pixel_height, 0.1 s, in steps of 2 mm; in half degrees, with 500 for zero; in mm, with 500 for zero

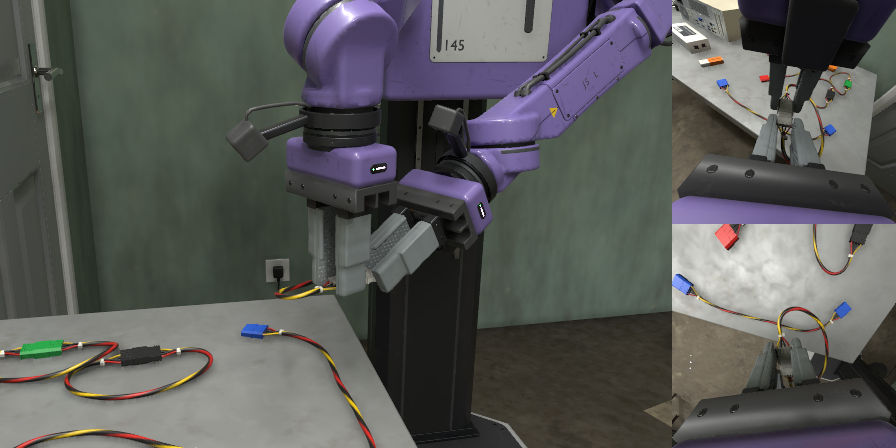R 4 216 565, 0 100 1, -66 -1 75, 23. L 40 222 596, -67 49 -55, -63 0 78, 22. Camera 1115, 0 28 96, 100 -1 0

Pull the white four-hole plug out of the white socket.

R336274450499500500477 L377267446501496500478
